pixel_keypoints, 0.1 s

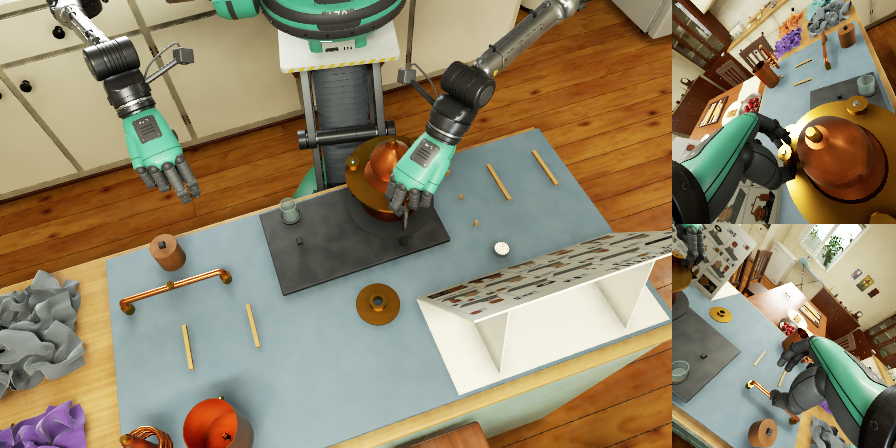R -256 -68 850, 13 62 78, 45 66 -60, 37, tips 15 21 124, 24 73 125, 6 72 125, -10 40 66, -21 39 59. L 128 -48 884, 7 52 85, 68 -65 34, 30, tips 15 -25 124, 24 -69 125, 7 -70 125, -10 -41 66, -21 -40 59. Base. Camera 929, -7 -51 -85

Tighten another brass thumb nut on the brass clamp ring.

R322360500t500500500i500500501m501500500r500500500l500500500 L575394499577446499564471499t500500500i500500500m500500500r500500500l500501501 B500500500
